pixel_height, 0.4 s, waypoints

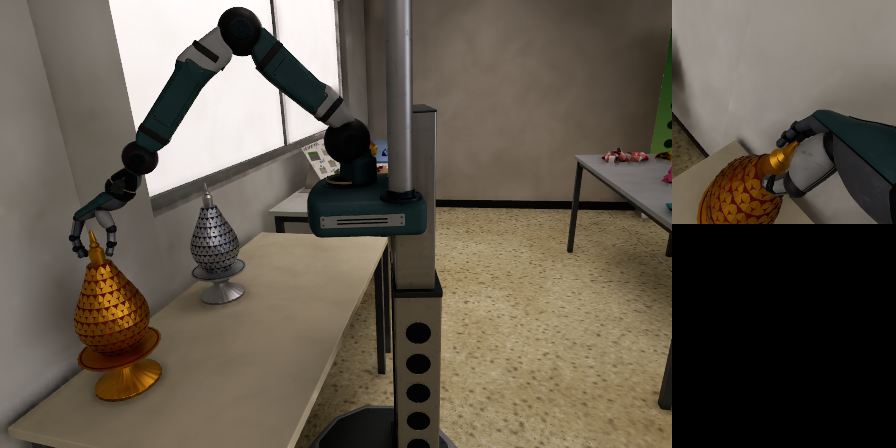R -569 324 890, -3 98 -22, -100 -2 4, 44, tips 15 17 124, 24 76 126, 6 76 125. Base. Camera 677, -2 31 95, 100 6 0

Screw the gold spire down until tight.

R095250353540445500486t500509500i500490499m500491500 B500500500
